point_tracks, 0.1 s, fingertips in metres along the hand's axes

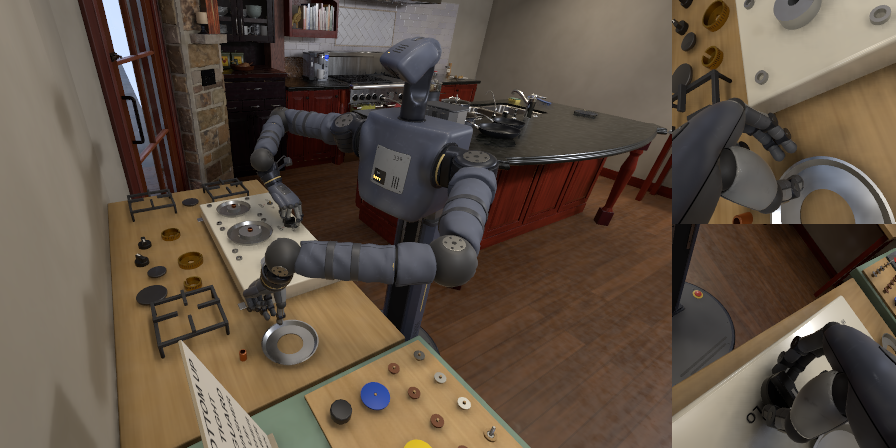R -153 -7 1159, -6 87 49, 81 33 -48, 29, tips 15 23 124, 23 66 125, 6 67 124, -10 43 56, -22 42 51. L -145 217 814, 9 92 37, 71 21 -68, 22, tips 15 -28 124, 24 -66 126, 6 -65 126, -10 -40 66, -21 -39 59. Base. Camera 645, 5 -86 -50
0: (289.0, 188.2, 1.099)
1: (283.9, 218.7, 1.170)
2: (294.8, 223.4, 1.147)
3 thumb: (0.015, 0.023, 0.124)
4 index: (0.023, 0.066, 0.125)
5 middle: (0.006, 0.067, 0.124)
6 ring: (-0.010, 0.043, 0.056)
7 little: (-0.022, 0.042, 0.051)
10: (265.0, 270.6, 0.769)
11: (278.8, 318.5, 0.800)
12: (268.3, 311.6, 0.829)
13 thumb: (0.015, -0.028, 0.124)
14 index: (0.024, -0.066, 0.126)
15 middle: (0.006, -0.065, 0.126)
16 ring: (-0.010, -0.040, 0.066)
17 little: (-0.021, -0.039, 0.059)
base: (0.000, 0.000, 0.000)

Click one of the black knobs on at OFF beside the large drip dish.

0: (288.7, 191.5, 1.105)
1: (285.3, 222.3, 1.173)
2: (292.9, 225.6, 1.156)
3 thumb: (0.019, 0.059, 0.111)
4 index: (0.021, 0.048, 0.119)
5 middle: (0.006, 0.052, 0.119)
7 little: (-0.021, 0.041, 0.051)
10: (264.1, 271.1, 0.769)
11: (278.1, 319.0, 0.800)
12: (267.5, 312.0, 0.829)
14 index: (0.024, -0.065, 0.126)
16 ring: (-0.010, -0.040, 0.065)
